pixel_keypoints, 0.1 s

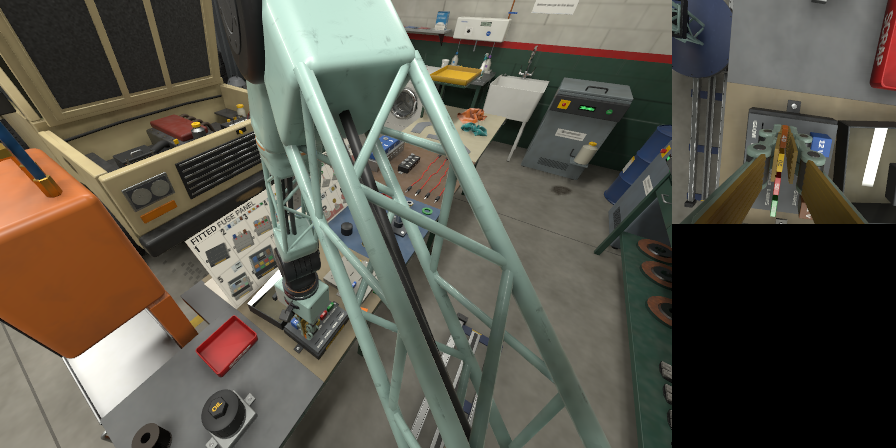R -86 332 829, 0 75 66, -81 -39 44, 7. Camera 871, 0 -75 -67

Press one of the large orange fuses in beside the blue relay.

R468627497477663494466651502
